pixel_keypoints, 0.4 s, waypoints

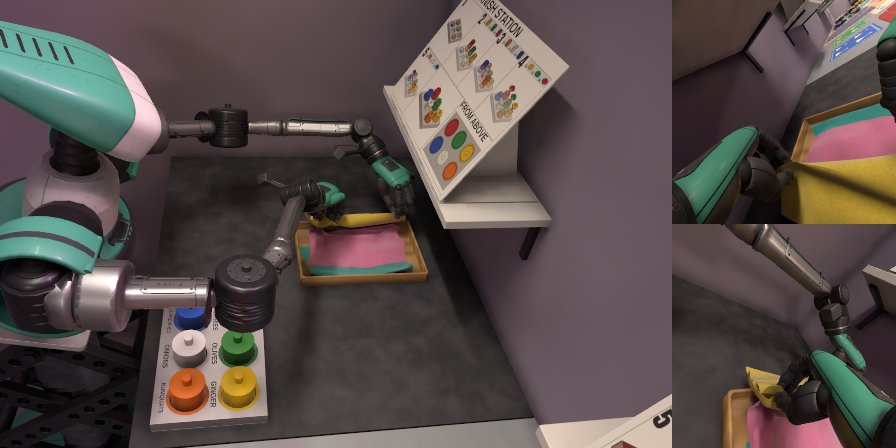R -36 -20 1345, 2 62 79, 48 -70 53, 0, tips 16 43 122, 21 58 125, 4 57 124, -12 54 122, -28 55 109. L 150 -30 1384, 15 89 42, -65 -23 72, 0, tips 16 -42 122, 22 -57 126, 5 -57 124, -13 -51 122, -28 -53 109. Base. Camera 1694, 10 -77 -64

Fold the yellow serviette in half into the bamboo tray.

R484451488482506488487494491t501512495i500490496m500496498r500499500l500501500 L555425490557491491563493491t501487494i499513495m500504498r500500500l500500500 B500500500
